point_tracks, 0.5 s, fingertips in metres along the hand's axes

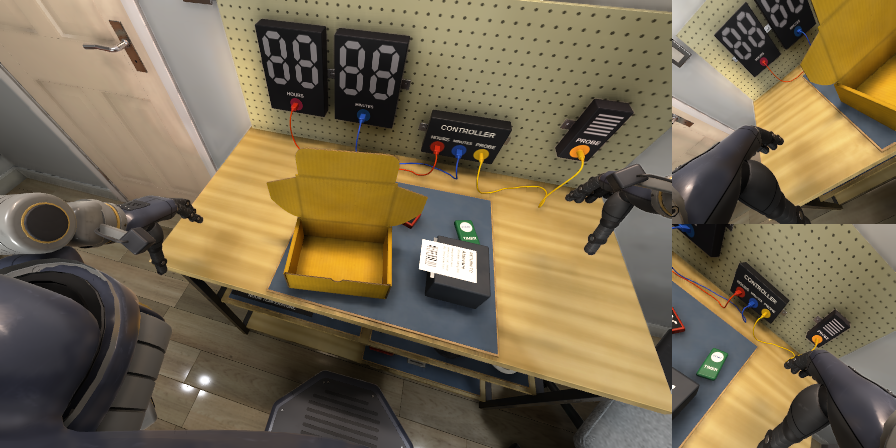R 444 -6 500, 0 58 81, 25 -79 56, 96, tips 15 -12 123, 21 106 124, 4 106 125, -13 107 122, -28 104 102. L -300 34 533, 0 58 81, -25 79 -56, 96, tips 15 12 123, 21 -106 124, 4 -106 125, -13 -107 122, -28 -104 102. Base. Head 14 54. Camera 605, 0 -58 -81
0: (642.0, 170.3, 0.402)
1: (590.8, 246.3, 0.467)
2: (574.2, 195.8, 0.532)
3 thumb: (0.015, -0.012, 0.123)
4 index: (0.021, 0.106, 0.124)
5 middle: (0.004, 0.106, 0.125)
6 ring: (-0.013, 0.107, 0.122)
7 little: (-0.028, 0.104, 0.102)
10: (143.4, 200.0, 0.435)
11: (160.6, 267.1, 0.500)
12: (194.7, 217.0, 0.565)
13 thumb: (0.015, 0.012, 0.123)
14 index: (0.021, -0.106, 0.124)
15 middle: (0.004, -0.106, 0.125)
16 ring: (-0.013, -0.107, 0.122)
17 little: (-0.028, -0.104, 0.102)
base: (0.000, 0.000, 0.000)
head: (0.248, 0.949)

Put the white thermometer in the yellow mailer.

0: (643.1, 170.9, 0.401)
1: (591.5, 246.9, 0.466)
2: (574.9, 196.2, 0.531)
10: (143.3, 200.4, 0.434)
11: (160.5, 267.5, 0.499)
12: (194.6, 217.3, 0.564)
base: (-0.024, -0.055, 0.190)
